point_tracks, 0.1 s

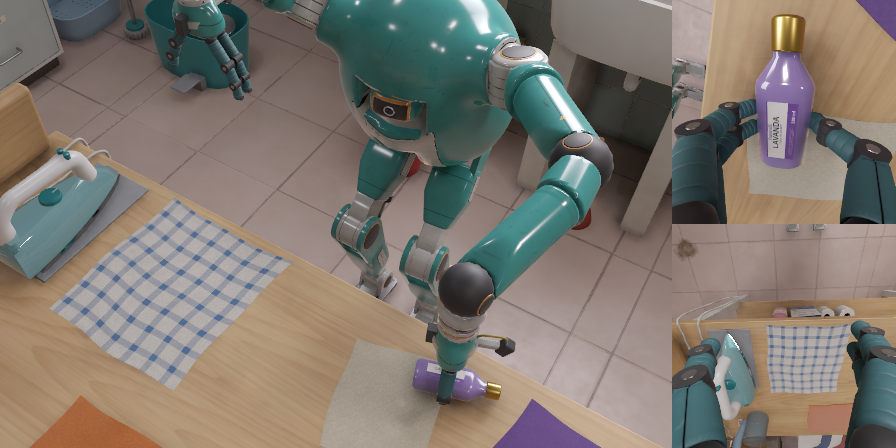R -218 -255 1257, 0 66 75, 85 40 -35, 126, tips 0 -75 146, 12 74 147, -12 74 147. L 173 241 1151, 1 66 75, -26 73 -64, 46, tips 0 32 145, 12 -32 146, -12 -32 147. Base. Camera 1052, 0 -66 -75
0: (196.1, 10.9, 1.166)
1: (172.8, 58.9, 1.282)
2: (240.8, 87.1, 1.231)
3: (0.000, -0.075, 0.146)
4: (0.012, 0.074, 0.147)
5: (-0.012, 0.074, 0.147)
10: (455.0, 336.0, 1.061)
11: (442.6, 396.8, 1.130)
12: (449.5, 360.1, 1.172)
13: (0.000, 0.032, 0.145)
14: (0.012, -0.032, 0.146)
15: (-0.012, -0.032, 0.147)
base: (0.000, 0.000, 0.000)

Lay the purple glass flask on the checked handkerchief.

0: (196.1, 10.7, 1.166)
1: (172.8, 58.7, 1.282)
2: (240.8, 86.9, 1.231)
10: (456.7, 328.5, 1.046)
11: (444.8, 386.3, 1.120)
12: (450.2, 357.7, 1.153)
13: (0.000, 0.016, 0.141)
14: (0.012, -0.020, 0.144)
15: (-0.012, -0.018, 0.144)
